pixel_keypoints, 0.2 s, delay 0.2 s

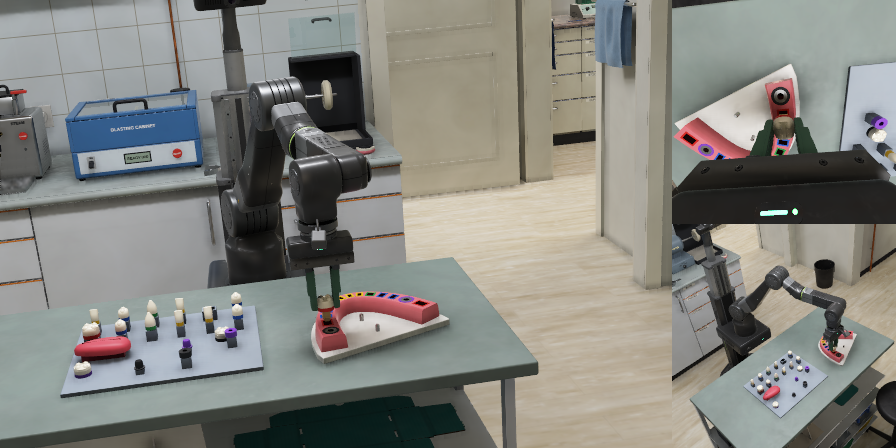R -19 136 1588, 8 95 30, -99 12 -10, 28. Base. Camera 1567, -8 -95 -30

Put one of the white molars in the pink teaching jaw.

R483523501494617500484619502 B500500500
